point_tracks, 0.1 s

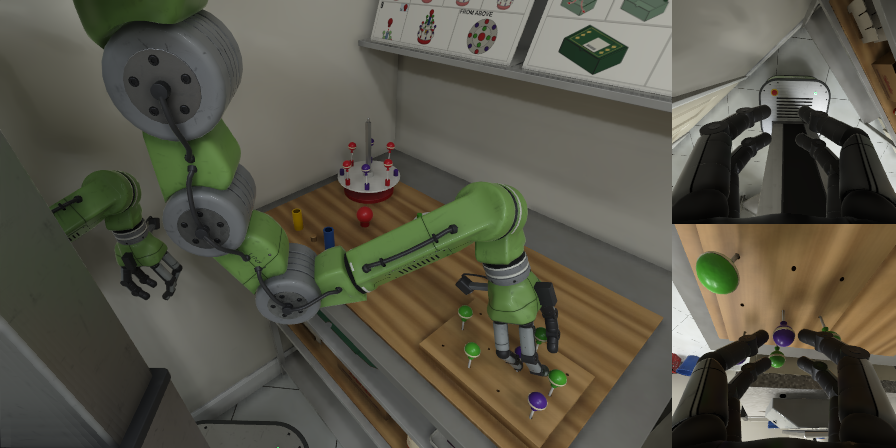R 309 202 587, 40 87 29, 63 -50 59, 32, tips 18 -24 147, 18 24 146, -18 23 147, -18 -24 147. L -393 143 836, 5 80 60, 100 -1 -7, 29, tips 18 23 147, 18 -22 146, -18 -22 146, -18 22 146. Base. Camera 619, -6 -80 -60
0: (513.0, 289.7, 0.551)
1: (527.8, 364.5, 0.571)
2: (538.5, 341.1, 0.602)
3: (0.018, -0.024, 0.147)
4: (0.018, 0.024, 0.146)
5: (-0.018, 0.023, 0.147)
6: (-0.018, -0.024, 0.147)
10: (137.9, 246.2, 0.764)
11: (168.6, 287.3, 0.835)
12: (147.2, 287.3, 0.838)
13: (0.018, 0.023, 0.147)
14: (0.018, -0.022, 0.146)
15: (-0.018, -0.022, 0.146)
16: (-0.018, 0.022, 0.146)
base: (0.000, 0.000, 0.000)

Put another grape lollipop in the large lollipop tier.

0: (512.6, 289.4, 0.553)
1: (528.1, 362.4, 0.575)
2: (537.4, 342.2, 0.601)
3: (0.018, -0.018, 0.147)
4: (0.018, 0.019, 0.146)
5: (-0.018, 0.018, 0.147)
6: (-0.018, -0.018, 0.147)
10: (137.9, 246.2, 0.764)
11: (168.6, 287.3, 0.834)
12: (147.2, 287.3, 0.838)
14: (0.018, -0.023, 0.147)
15: (-0.018, -0.023, 0.147)
16: (-0.018, 0.023, 0.147)
